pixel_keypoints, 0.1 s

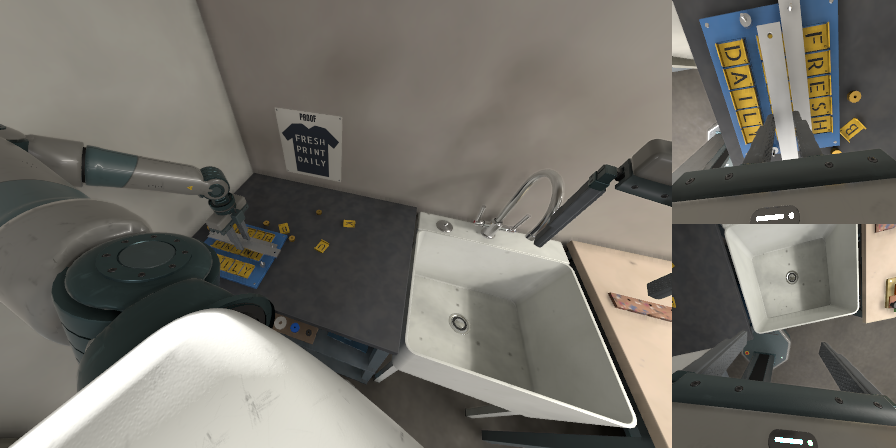R 392 55 337, 0 67 75, 78 47 -42, 128. L -329 63 791, 0 67 75, 32 -71 63, 31. Base. Head 39 48. Camera 704, 0 -67 -75

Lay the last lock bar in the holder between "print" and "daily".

R850465500 L381499485398526483390539491 B500500500
